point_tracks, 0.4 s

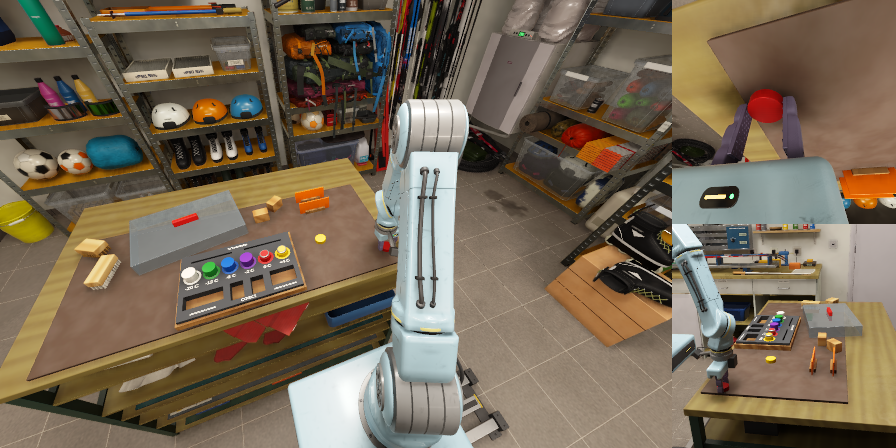R 156 75 839, 0 71 71, -94 24 -24, 36. Base. Camera 672, 0 -70 -71
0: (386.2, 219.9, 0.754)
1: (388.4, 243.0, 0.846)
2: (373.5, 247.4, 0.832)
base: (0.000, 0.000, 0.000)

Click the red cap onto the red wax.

0: (371.0, 215.7, 0.730)
1: (373.6, 240.3, 0.821)
2: (360.8, 244.0, 0.810)
